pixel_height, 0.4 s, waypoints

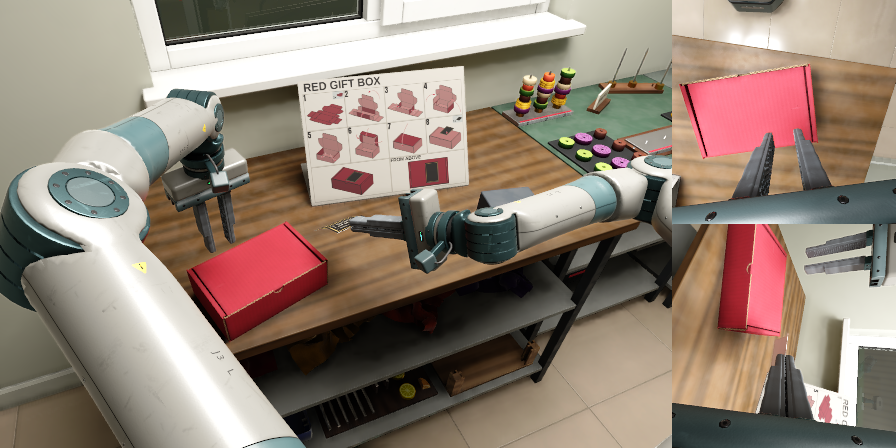R 40 582 649, -73 40 55, -21 -90 37, 0. L -216 592 618, -3 100 3, -79 0 -61, 28. Base. Camera 751, 0 67 74, 100 0 0

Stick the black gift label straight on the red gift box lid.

R282242149514486508499 L219239159500501500500 B501500500
